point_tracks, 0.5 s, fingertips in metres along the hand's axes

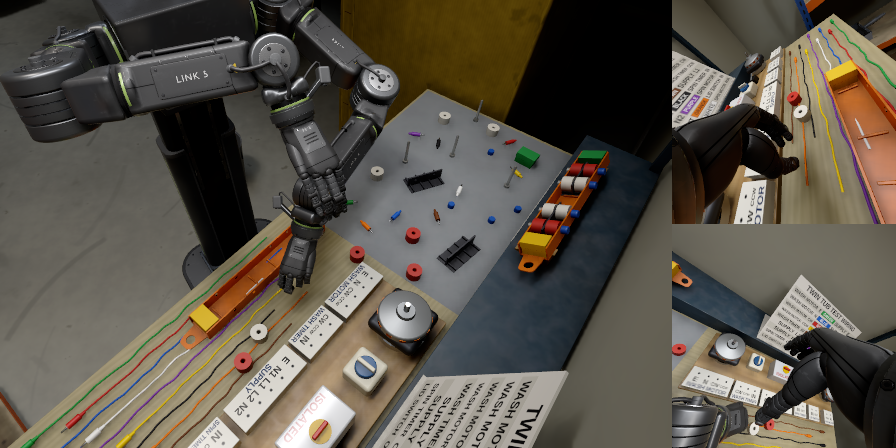R -21 -56 683, -1 61 79, 57 65 -50, 81, tips 13 -10 103, 18 89 104, 3 90 105, -11 90 102, -24 88 86. L -95 118 917, -9 62 78, 29 -74 61, 22, tips 12 -22 104, 20 -57 105, 5 -57 105, -8 -33 55, -18 -33 50. Base. Camera 1748, 1 -61 -79
0: (320.2, 128.2, 0.587)
1: (304.6, 168.7, 0.707)
2: (340.0, 207.6, 0.658)
3 thumb: (0.013, -0.010, 0.103)
4 index: (0.018, 0.089, 0.104)
5 middle: (0.003, 0.090, 0.105)
6 ring: (-0.011, 0.090, 0.102)
7 little: (-0.024, 0.088, 0.086)
10: (290.7, 246.1, 0.823)
11: (293.6, 270.5, 0.930)
12: (286.7, 286.6, 0.904)
13 thumb: (0.012, -0.022, 0.104)
14 index: (0.020, -0.057, 0.105)
15 middle: (0.005, -0.057, 0.105)
16 ring: (-0.008, -0.033, 0.055)
17 little: (-0.018, -0.033, 0.050)
base: (0.000, 0.000, 0.000)

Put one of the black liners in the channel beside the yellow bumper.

0: (320.6, 128.0, 0.587)
1: (304.9, 168.5, 0.708)
2: (340.3, 207.4, 0.658)
10: (370.6, 222.4, 0.854)
11: (357.2, 249.9, 0.958)
12: (359.0, 265.7, 0.930)
16 ring: (-0.008, -0.033, 0.056)
17 little: (-0.017, -0.033, 0.050)
